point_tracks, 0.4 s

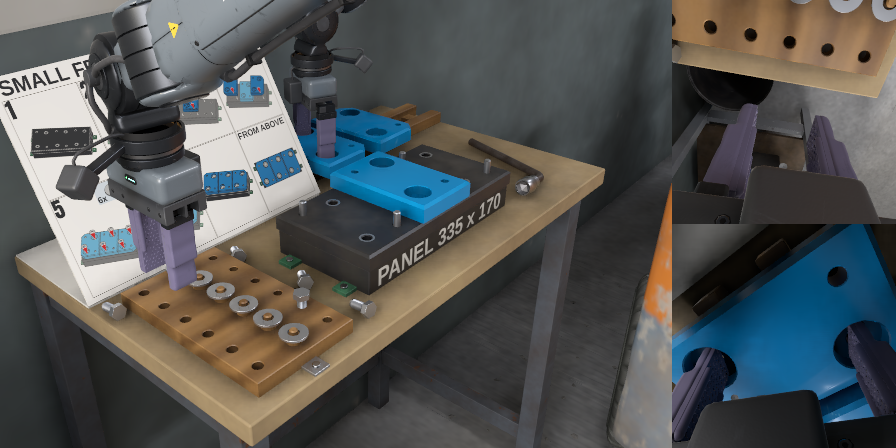R -38 -143 1256, 1 87 49, -41 -44 80, 93. L -174 43 752, 1 87 48, 74 32 -60, 41. Base. Camera 511, -1 -87 -48
0: (311.3, 72.3, 1.198)
1: (326.2, 152.1, 1.211)
2: (301.0, 129.2, 1.301)
10: (150.4, 157.9, 0.694)
11: (184.3, 275.2, 0.734)
12: (149.2, 254.5, 0.770)
base: (0.000, 0.000, 0.000)

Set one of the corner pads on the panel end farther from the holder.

0: (311.8, 72.2, 1.197)
1: (324.2, 149.7, 1.219)
2: (303.7, 131.1, 1.292)
10: (150.7, 157.9, 0.694)
11: (184.6, 275.3, 0.734)
12: (149.5, 254.5, 0.771)
